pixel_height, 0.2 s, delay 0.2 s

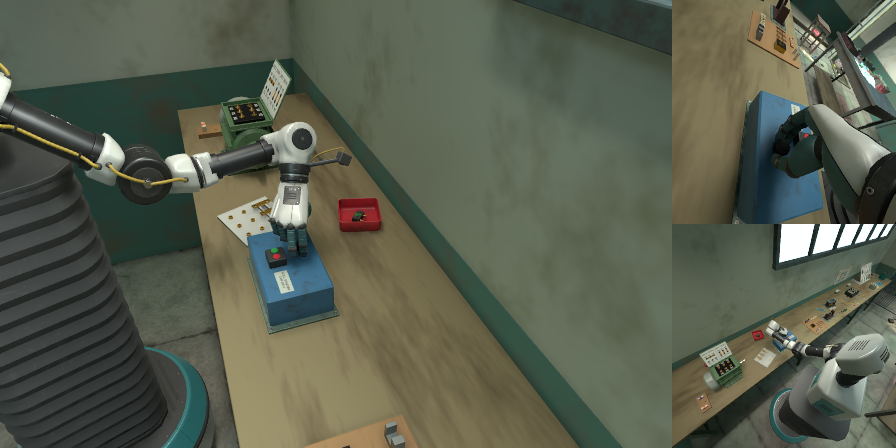R -84 651 787, 0 100 0, -10 0 -100, 22, tips 15 27 124, 24 63 126, 6 64 125, -10 43 56, -22 42 51. Base. Camera 747, -1 60 80, 100 1 0

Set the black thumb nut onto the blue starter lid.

R300245096500444500509t500497500i500505500m500505500r500499500l501500500 B500500500
